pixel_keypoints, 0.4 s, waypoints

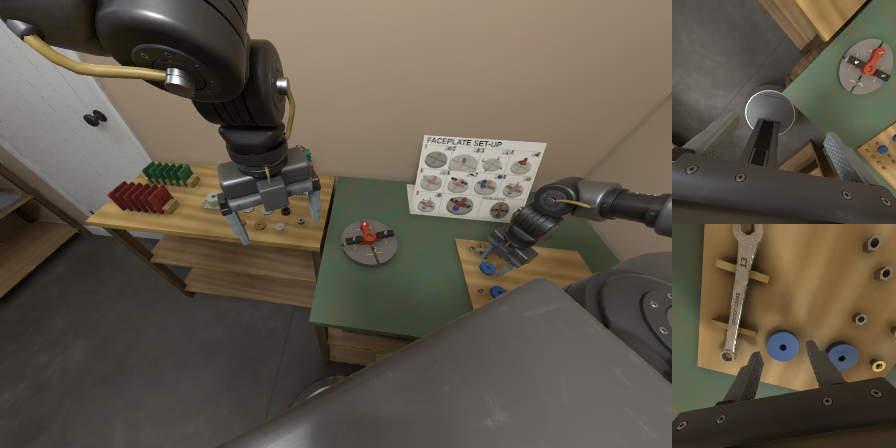R 503 127 717, 0 65 76, 38 70 -60, 57. L -93 1 377, 0 66 76, 92 -30 26, 110. Base. Camera 674, 0 -65 -76

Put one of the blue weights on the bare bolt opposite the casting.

R671531530 L427408501 B500500500
